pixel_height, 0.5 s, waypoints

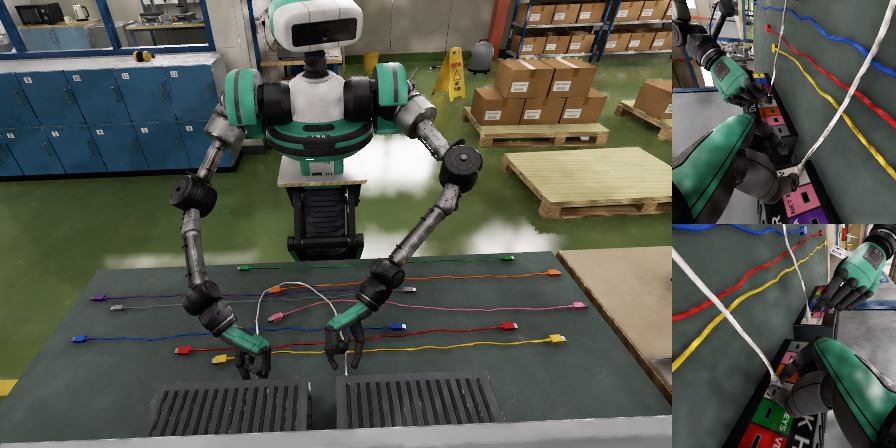R -203 747 439, 3 75 -66, 99 5 10, 0, tips 23 38 124, 16 59 126, 7 45 62, -10 43 56, -22 41 51. L -6 730 477, 1 70 -71, 100 -1 1, 16, tips 15 -25 124, 15 -68 125, 7 -44 74, -10 -40 66, -21 -39 60. Base. Camera 795, -2 59 81, 100 3 0

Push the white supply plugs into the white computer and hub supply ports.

R253381050498504498503t500497500i499503499m500500501r500500500l501499501 L343357072500500500501t500501500i500499500m500500500r500500500l500500500 B500500500
